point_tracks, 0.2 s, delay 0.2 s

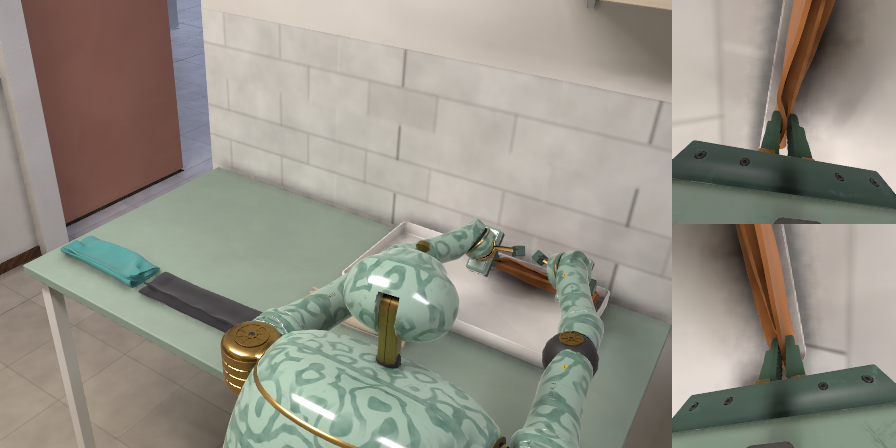R 567 153 1602, 41 27 87, 39 -91 10, 7. L 389 88 1699, 40 26 88, -40 91 -9, 11. Base. Camera 972, 2 -87 -50
0: (572.5, 278.2, 1.497)
1: (575.7, 293.8, 1.601)
2: (579.9, 283.2, 1.603)
10: (482.1, 247.3, 1.594)
11: (489.8, 264.2, 1.698)
12: (494.5, 252.8, 1.701)
base: (0.000, 0.000, 0.000)

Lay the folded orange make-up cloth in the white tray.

0: (570.9, 281.7, 1.494)
1: (572.1, 302.4, 1.594)
2: (576.3, 292.5, 1.599)
10: (480.5, 250.9, 1.591)
11: (486.1, 272.1, 1.692)
12: (490.6, 262.0, 1.697)
